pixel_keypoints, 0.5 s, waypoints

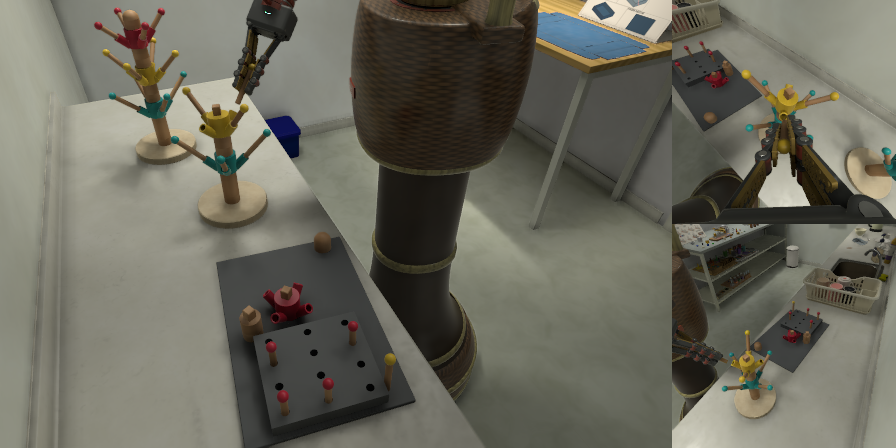R -194 -301 1003, -38 92 2, -90 -38 21, 10. Base. Camera 697, -1 -76 -65

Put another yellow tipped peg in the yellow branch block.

R429218501412297497404293495 B500500500
